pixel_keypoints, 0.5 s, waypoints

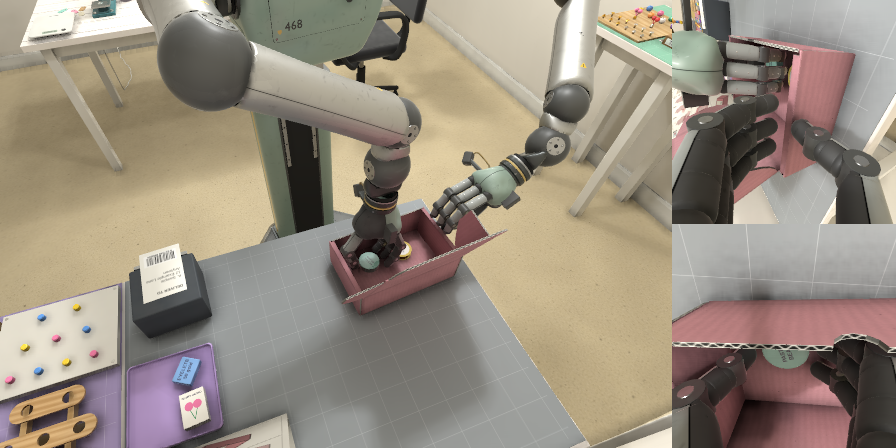R 69 70 799, -7 72 69, 90 -26 35, 53, tips 0 -34 145, 23 30 146, 0 37 147, -23 31 146. L 222 -4 779, -76 61 20, 49 36 79, 11, tips 0 16 145, 23 -14 147, 0 -13 147, -23 -13 147. Base. Camera 686, -2 -64 -77

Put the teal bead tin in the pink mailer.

R543467467517542468551525472t500500500i500506501m500499500r500501500 L659439500t500500500i500500500m500500500r500500500 B500500500
